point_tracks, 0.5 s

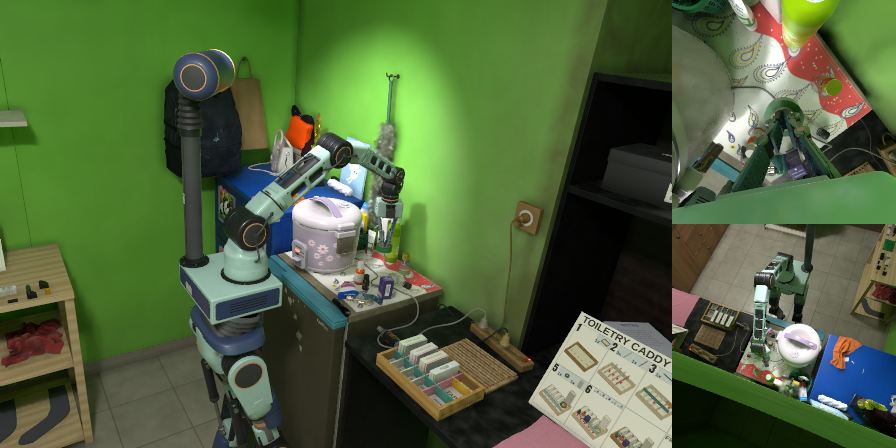R 187 79 1931, -7 92 38, 100 4 9, 10. Base. Camera 920, 8 -92 -38
0: (387.0, 214.5, 1.886)
1: (379.7, 243.3, 1.930)
2: (387.5, 243.6, 1.932)
base: (0.000, 0.000, 0.000)

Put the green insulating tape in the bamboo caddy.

0: (399.1, 227.6, 1.775)
1: (390.9, 257.9, 1.819)
2: (399.2, 258.2, 1.821)
